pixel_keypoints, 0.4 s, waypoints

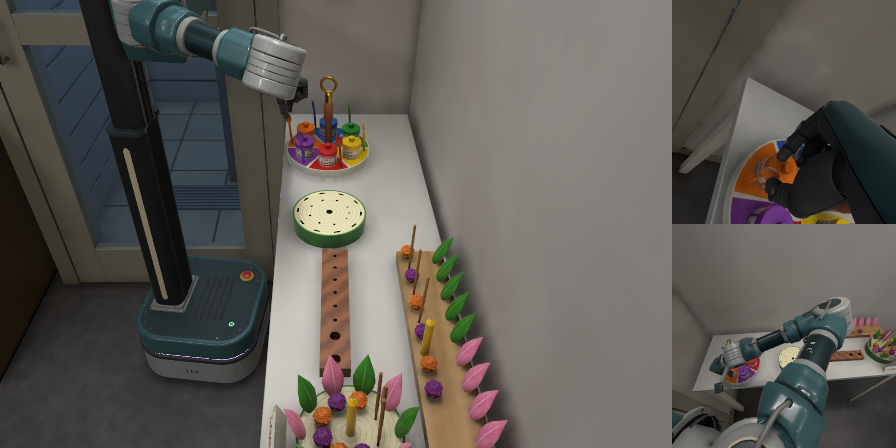R -130 -305 1471, 3 76 65, 24 -64 73, 9, tips 15 30 124, 15 64 125, 7 44 74, -10 40 66, -21 39 60. Base. Camera 841, 2 -77 -64

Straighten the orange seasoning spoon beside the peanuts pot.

R447274506451339507453333503t500504500i501494500m500500500l500500500 B500500500
